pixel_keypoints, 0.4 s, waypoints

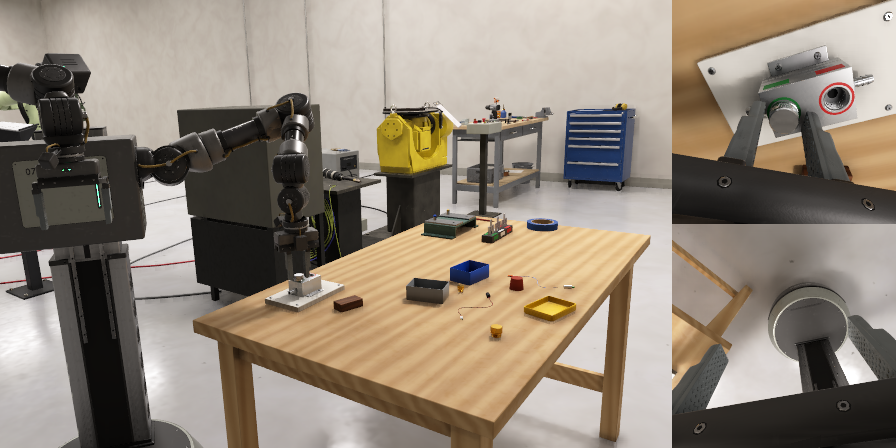R -529 -7 1145, 4 97 23, -96 11 -27, 110. L -101 135 1518, 5 97 23, 92 -13 36, 35. Base. Camera 553, -4 -97 -23

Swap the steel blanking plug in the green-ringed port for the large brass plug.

R233406500 L459509500470576485453571515 B500500500
